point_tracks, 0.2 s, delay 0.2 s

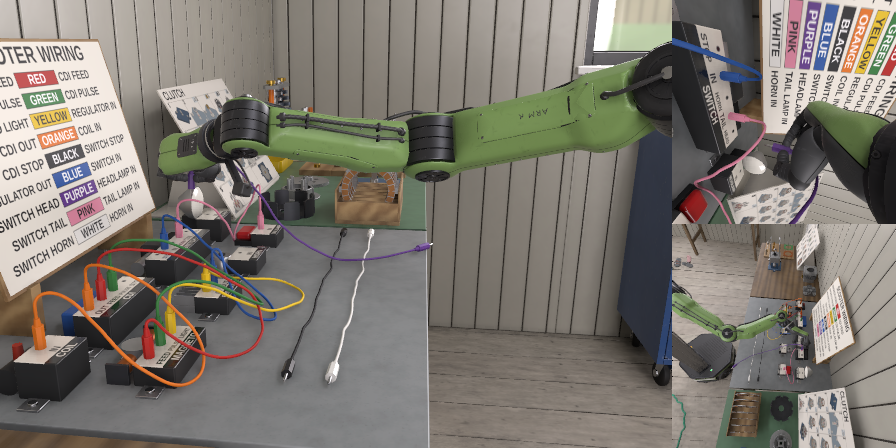R -245 -77 1061, -6 24 97, -100 -4 -6, 1, tips 19 34 106, 19 56 108, 6 45 63, -10 43 56. Base. Camera 358, 0 -96 -28
0: (177.5, 152.2, 0.945)
1: (196.4, 177.4, 1.062)
2: (183.8, 176.9, 1.061)
3: (0.019, 0.034, 0.106)
4: (0.019, 0.056, 0.108)
5: (0.006, 0.045, 0.063)
6: (-0.010, 0.043, 0.056)
base: (0.000, 0.000, 0.000)

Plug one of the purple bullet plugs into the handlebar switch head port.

0: (174.4, 181.9, 0.965)
1: (189.2, 205.6, 1.080)
2: (177.3, 205.5, 1.078)
3: (0.020, 0.041, 0.103)
4: (0.021, 0.049, 0.104)
